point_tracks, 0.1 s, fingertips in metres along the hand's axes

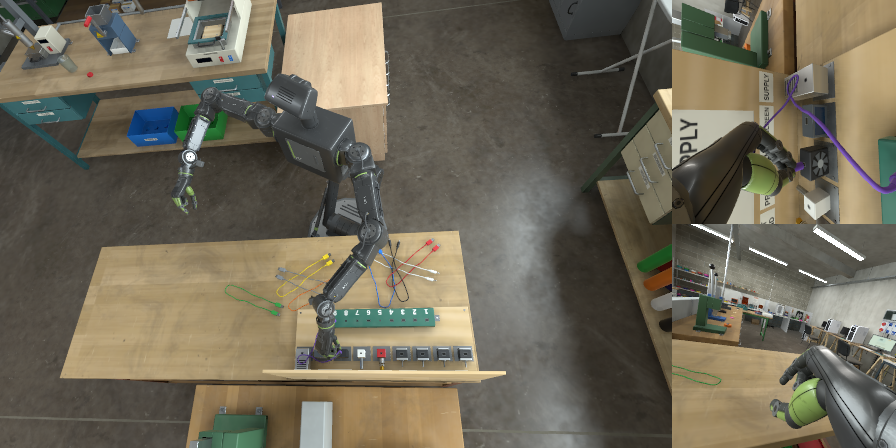R -632 -65 1563, 29 86 41, -53 50 -68, 13, tips 15 27 124, 15 66 126, 6 44 74, -10 40 66, -21 40 59. L 5 467 1330, 61 58 54, 62 -77 12, 0, tips 17 -39 124, 24 -47 124, 6 -52 126, -10 -43 56, -22 -42 51. Base. Camera 1492, -15 -43 -89
0: (176.6, 182.8, 1.514)
1: (192.6, 206.2, 1.575)
2: (186.5, 209.8, 1.552)
3 thumb: (0.015, 0.027, 0.124)
4 index: (0.015, 0.066, 0.126)
5 middle: (0.006, 0.044, 0.074)
6 ring: (-0.010, 0.040, 0.066)
7 little: (-0.021, 0.040, 0.059)
10: (315.3, 336.1, 1.265)
11: (337.9, 347.1, 1.331)
12: (334.6, 351.5, 1.328)
13 thumb: (0.017, -0.039, 0.124)
14 index: (0.024, -0.047, 0.124)
15 middle: (0.006, -0.052, 0.126)
16 ring: (-0.010, -0.043, 0.056)
17 little: (-0.022, -0.042, 0.051)
base: (0.000, 0.000, 0.000)

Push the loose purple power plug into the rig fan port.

0: (176.6, 182.9, 1.513)
1: (192.6, 206.2, 1.574)
2: (186.5, 209.8, 1.552)
3 thumb: (0.015, 0.026, 0.125)
5 middle: (0.007, 0.044, 0.073)
10: (315.6, 336.2, 1.267)
11: (338.2, 347.0, 1.333)
12: (334.8, 351.5, 1.331)
13 thumb: (0.016, -0.052, 0.119)
14 index: (0.022, -0.043, 0.122)
15 middle: (0.005, -0.044, 0.122)
16 ring: (-0.010, -0.042, 0.056)
